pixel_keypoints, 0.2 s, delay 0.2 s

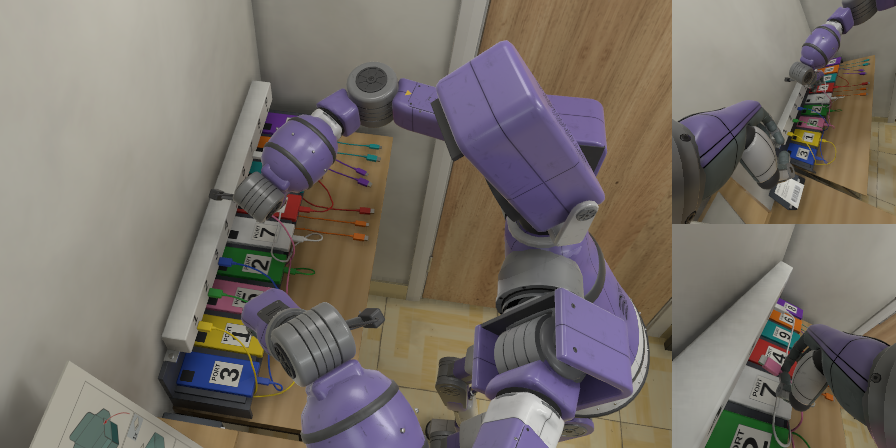R -148 -24 1345, -14 55 82, 28 -77 57, 0, tips 17 38 107, 19 52 108, 7 45 62, -10 43 56. L -71 161 885, 0 58 82, 58 67 -47, 5, tips 17 -32 106, 18 -62 108, 6 -43 74, -10 -41 66. Base. Camera 2078, 0 -58 -82

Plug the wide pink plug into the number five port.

R432435503425488506428477505t502507496i501493496m500500500r500500500 L441610500t500500501i500500499m500500500r500500500 B500500500
